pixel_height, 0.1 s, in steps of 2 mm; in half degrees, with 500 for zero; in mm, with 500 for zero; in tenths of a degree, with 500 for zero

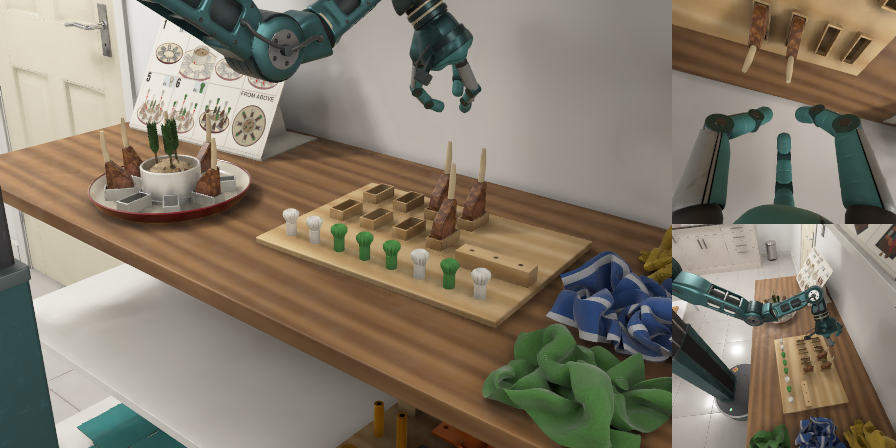R 190 343 1299, 27 88 38, -60 -15 78, 32, tips 0 -25 153, 21 12 152, -21 12 152. Base. Camera 1415, 0 40 92, 100 1 0

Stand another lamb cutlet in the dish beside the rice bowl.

R472108531479470498501t500501500i500500500m500500500 B500500500
